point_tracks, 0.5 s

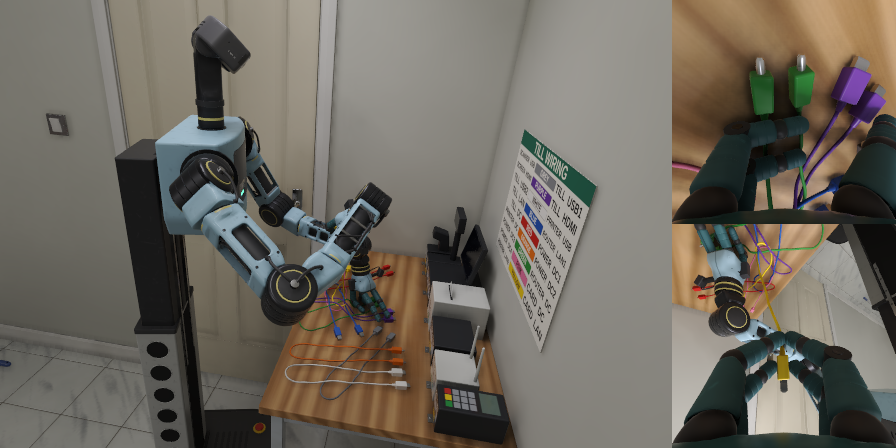R 9 33 1124, -33 38 86, -91 12 -40, 0, tips 19 -5 130, 19 8 131, -19 12 131, -19 -15 131. L 93 285 1341, 10 97 21, 58 12 -81, 62, tips 18 92 115, 19 14 110, -19 15 109, -19 92 115. Base. Camera 798, 6 -91 -41
0: (354.9, 218.0, 1.021)
1: (341.7, 234.7, 1.128)
2: (335.0, 235.7, 1.120)
3: (0.019, -0.005, 0.130)
4: (0.019, 0.008, 0.131)
5: (-0.019, 0.012, 0.131)
6: (-0.019, -0.015, 0.131)
10: (360.5, 276.0, 1.315)
11: (371.9, 314.8, 1.308)
12: (355.9, 307.4, 1.374)
13: (0.018, 0.092, 0.115)
14: (0.019, 0.014, 0.110)
15: (-0.019, 0.015, 0.109)
16: (-0.019, 0.092, 0.115)
base: (0.000, 0.000, 0.000)

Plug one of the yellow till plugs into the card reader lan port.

0: (357.0, 192.6, 0.982)
1: (345.8, 206.3, 1.097)
2: (338.7, 206.7, 1.091)
3: (0.019, -0.004, 0.129)
4: (0.019, 0.004, 0.129)
5: (-0.019, 0.007, 0.130)
6: (-0.019, -0.009, 0.129)
10: (360.4, 277.0, 1.317)
11: (372.5, 316.2, 1.306)
12: (354.7, 307.9, 1.379)
13: (0.018, 0.093, 0.115)
14: (0.019, 0.005, 0.119)
15: (-0.019, 0.014, 0.111)
